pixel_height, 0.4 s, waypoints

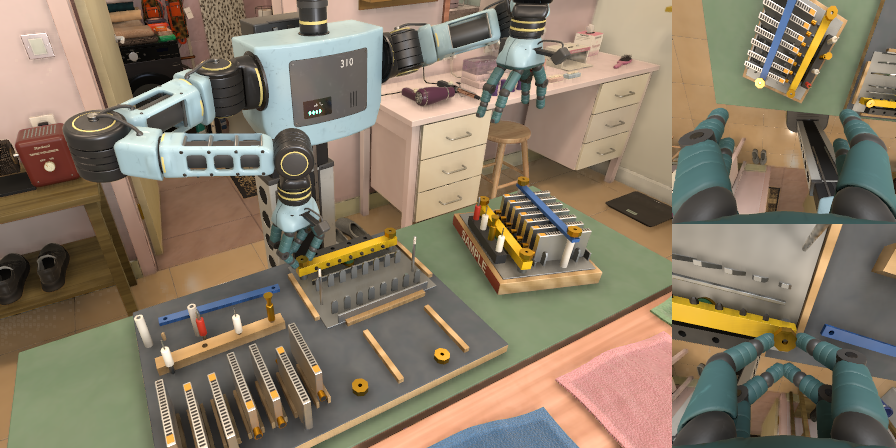R -93 535 695, -6 100 6, -76 0 -65, 17, tips 19 -16 130, 19 18 130, -19 4 128, -19 -6 128. L 342 315 875, 0 100 0, -85 0 -53, 112, tips 19 66 131, 19 -66 131, -19 -66 131, -19 66 131. Base. Camera 607, -2 56 83, 100 3 0

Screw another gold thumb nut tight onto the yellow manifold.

R303251072499593500485t500525487i500464479m500472479r500528480 L511106292500500500500
